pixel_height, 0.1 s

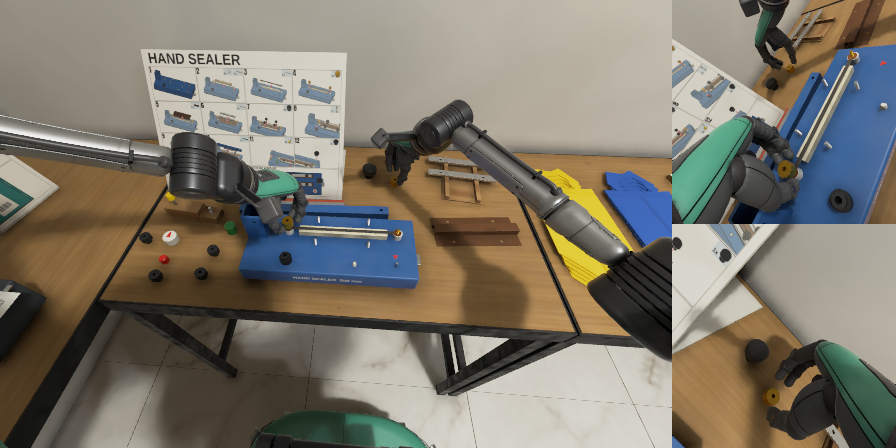R 138 455 507, 0 100 1, -19 -1 98, 33, tips 15 23 124, 24 71 125, 6 71 125, -10 40 66, -21 39 59. L -97 417 334, 0 100 -1, -60 -1 -80, 23, tips 15 -28 124, 24 -66 125, 7 -66 125, -10 -41 66, -22 -39 59. Base. Head 4 43. Camera 496, -1 79 62, 100 1 0

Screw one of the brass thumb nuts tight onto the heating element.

R396172041500500500501t500500500m500500500r500500500l500500500 L286220079501492500492t500495500i500504500m500505500r500500500l500500500 B500500500
